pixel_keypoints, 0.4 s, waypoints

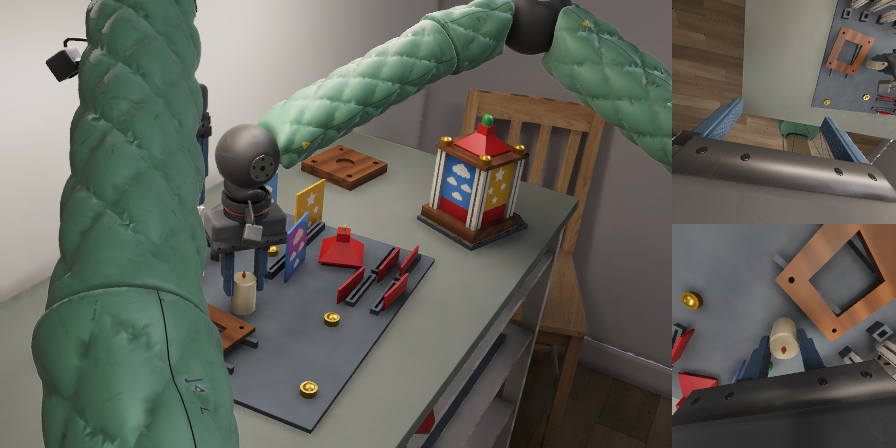R -137 89 1171, -8 87 49, -91 14 -40, 36. L -175 -11 753, -8 87 48, 52 -38 77, 110. Base. Camera 709, 8 -87 -48

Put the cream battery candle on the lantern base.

R415427491429533490396540492 L313304500362447500267522500 B500500500
